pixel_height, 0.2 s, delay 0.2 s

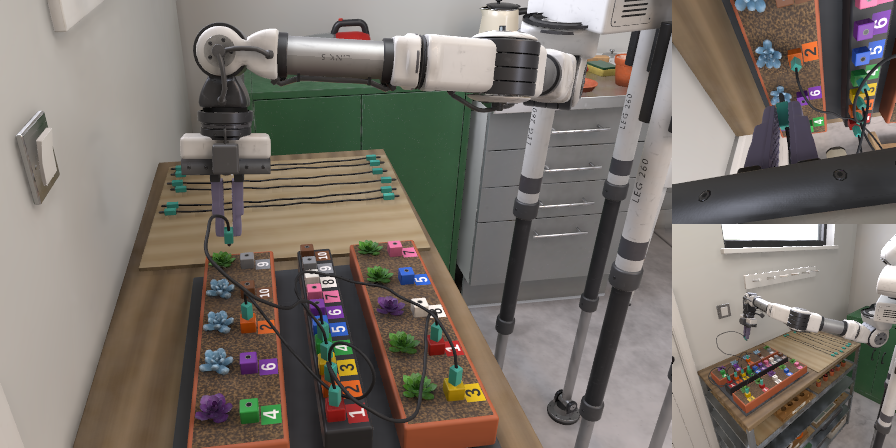R -147 395 710, -3 97 -25, 99 6 13, 11. Base. Camera 609, -1 48 87, 100 1 0

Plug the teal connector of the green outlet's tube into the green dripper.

R234277203475508495489 B500500500
